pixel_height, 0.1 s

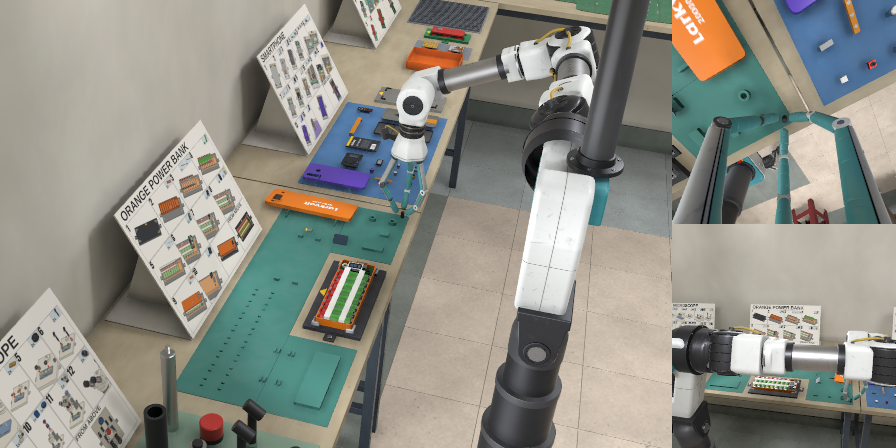R 233 1198 1915, 0 100 0, 97 0 25, 20, tips 0 -16 199, 14 8 200, -14 8 199. Base. Camera 1227, 3 55 84, 100 -6 0

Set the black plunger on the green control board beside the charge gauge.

R402210020500500500499t500501500i499500500m501500500
